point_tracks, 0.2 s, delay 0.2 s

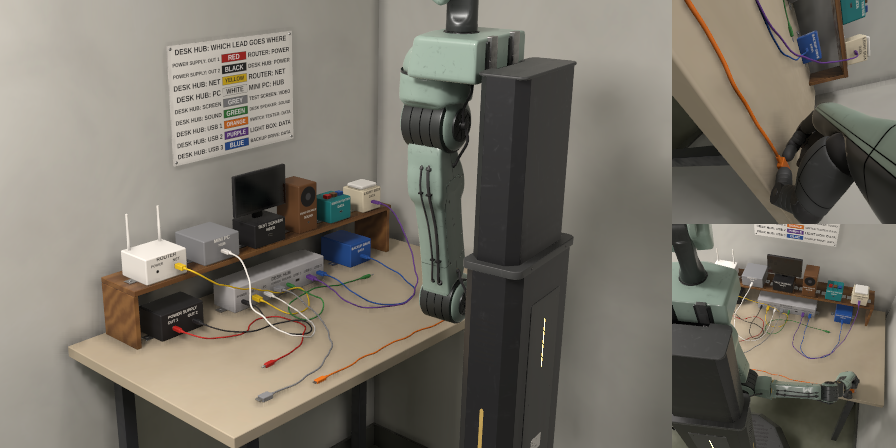R 434 184 2531, 35 63 70, -73 -29 62, 1, tips 21 41 128, 24 71 130, 8 51 86, -13 48 76. Base. Camera 1760, 0 -95 -32
0: (484.8, 264.5, 2.448)
1: (498.8, 292.2, 2.525)
2: (492.2, 289.6, 2.538)
3: (0.021, 0.041, 0.128)
4: (0.024, 0.071, 0.130)
5: (0.008, 0.051, 0.086)
6: (-0.013, 0.048, 0.076)
base: (0.000, 0.000, 0.000)

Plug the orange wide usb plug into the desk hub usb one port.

0: (485.2, 257.0, 2.441)
1: (499.0, 285.0, 2.518)
2: (492.8, 282.6, 2.530)
3: (0.025, 0.057, 0.119)
4: (0.028, 0.054, 0.121)
5: (0.008, 0.052, 0.079)
6: (-0.013, 0.049, 0.071)
